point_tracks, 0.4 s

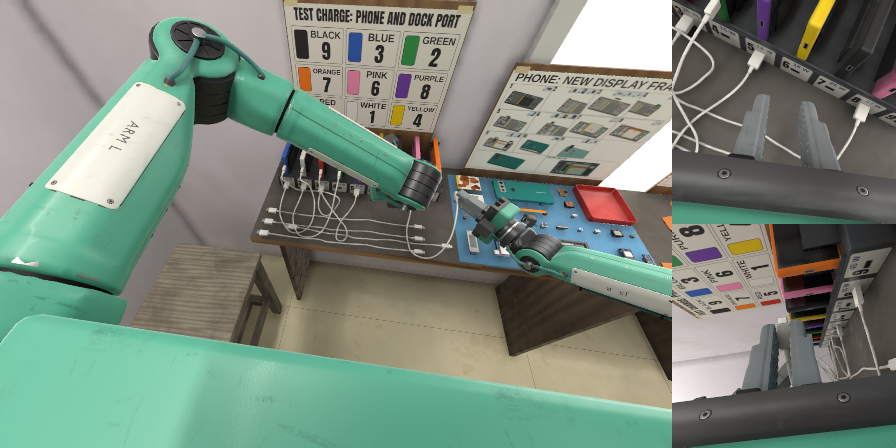R 319 -67 686, -60 -64 48, 1 59 81, 11. L 117 -91 684, -12 -11 99, 99 -14 10, 25. Base. Camera 630, 0 -59 -81
0: (502.2, 227.4, 0.629)
1: (462.3, 192.6, 0.674)
2: (457.9, 200.7, 0.699)
10: (397.4, 185.7, 0.565)
11: (389.6, 186.0, 0.686)
12: (372.7, 188.1, 0.682)
base: (0.000, 0.000, 0.000)

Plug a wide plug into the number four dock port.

0: (502.3, 227.5, 0.629)
1: (461.7, 194.1, 0.678)
2: (458.8, 199.4, 0.694)
10: (356.5, 173.6, 0.564)
11: (343.1, 176.1, 0.683)
12: (328.0, 182.8, 0.669)
